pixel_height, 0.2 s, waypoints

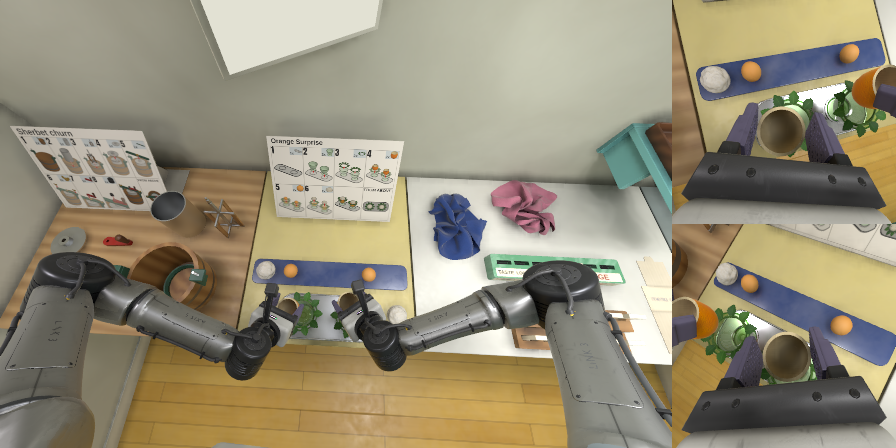R 32 706 94, -39 70 60, 84 0 54, 58. L -127 707 79, 27 76 60, 91 0 -41, 59. Base. Head 5 66. Camera 884, 0 91 41, 100 0 0

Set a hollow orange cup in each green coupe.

R351309172500500500499 L295307172500505499499 B500500500 E500500
